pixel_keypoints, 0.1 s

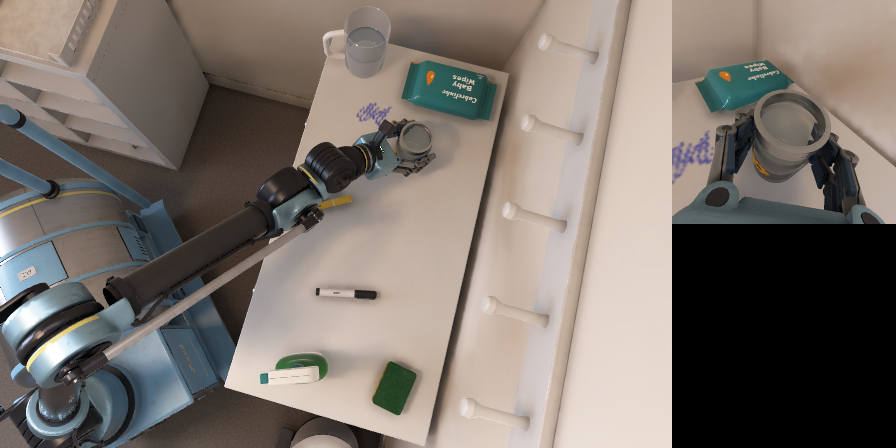R 177 -178 1125, 75 -27 60, 46 87 -18, 76. Camera 1934, 0 -21 -98

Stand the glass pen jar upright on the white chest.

R540395495569356494587403496
